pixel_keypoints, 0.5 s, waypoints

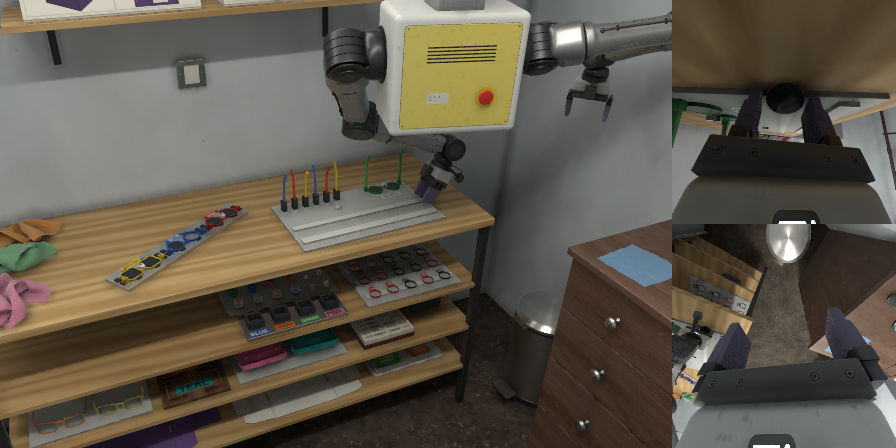R 743 -328 1839, -1 86 51, 89 24 -39, 94. L 284 -93 1990, -45 85 27, 30 42 -85, 50. Base. Camera 959, 0 -86 -51

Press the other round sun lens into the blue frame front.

R756275500 L605407500590461503583451497 B500500500
